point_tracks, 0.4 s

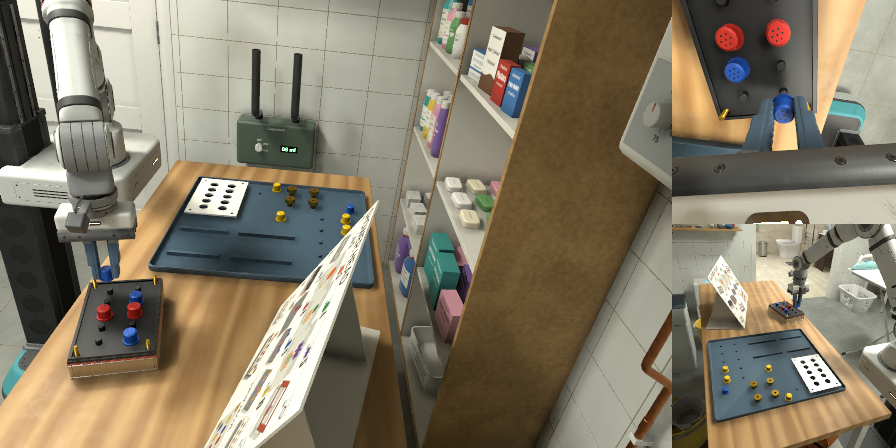R -391 79 835, -10 86 50, -97 4 -26, 19. Base. Camera 614, 10 -86 -50
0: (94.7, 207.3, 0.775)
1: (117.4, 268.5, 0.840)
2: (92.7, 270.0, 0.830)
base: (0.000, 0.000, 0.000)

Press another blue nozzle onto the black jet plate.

0: (97.8, 220.4, 0.787)
1: (117.1, 279.9, 0.851)
2: (98.5, 281.2, 0.843)
